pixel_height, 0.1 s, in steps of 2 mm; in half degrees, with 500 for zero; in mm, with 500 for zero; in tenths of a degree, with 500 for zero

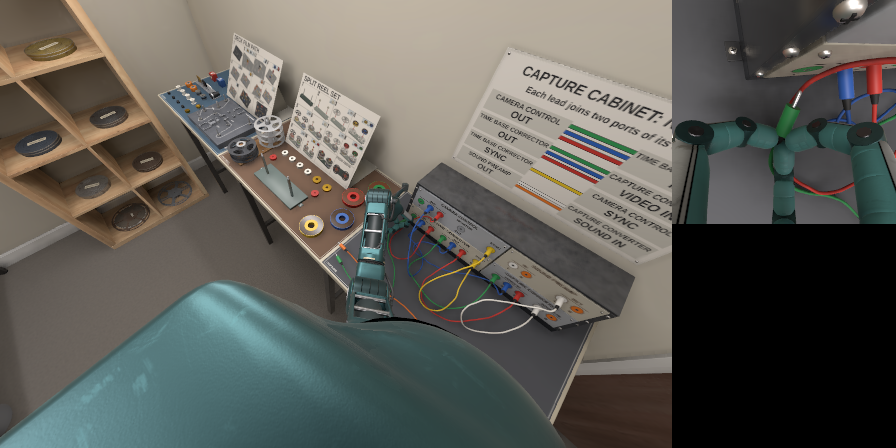R 224 723 460, 50 86 -8, 13 -17 -98, 4, tips 0 -15 136, 9 5 135, -5 3 135. Base. Camera 1614, 0 84 55, 100 0 0

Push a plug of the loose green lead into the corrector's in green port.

R399226445500500500496t500506497i494496496m506497496 B500500500
